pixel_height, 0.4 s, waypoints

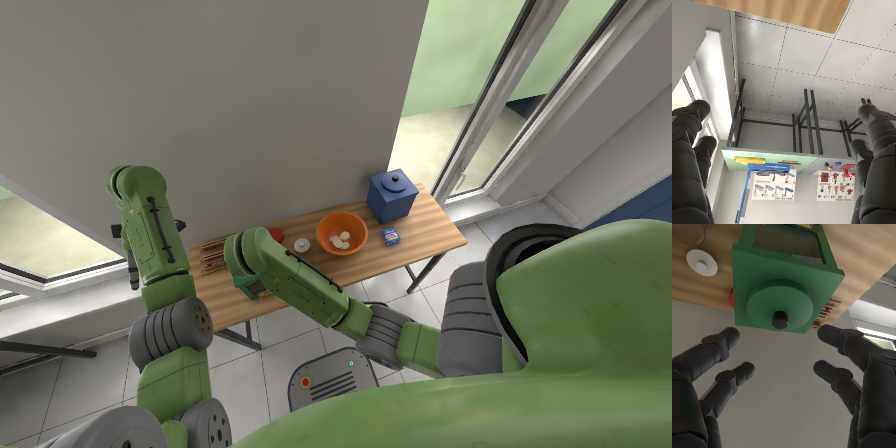R -241 566 292, -37 83 42, -76 -1 -65, 67, tips 18 -46 146, 18 37 147, -18 36 147, -18 -36 147. L -519 551 264, -44 86 -27, 51 -1 -86, 126, tips 18 73 147, 18 -72 147, -18 -73 147, -18 74 147. Base. Head -19 55. Camera 870, 0 82 57, 100 0 0

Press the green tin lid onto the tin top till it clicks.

R253257313499500499527t500489500i500515500m500517500r500483500 L142259318500500500500t500500500i500500500m500500500r500500500 B500500500
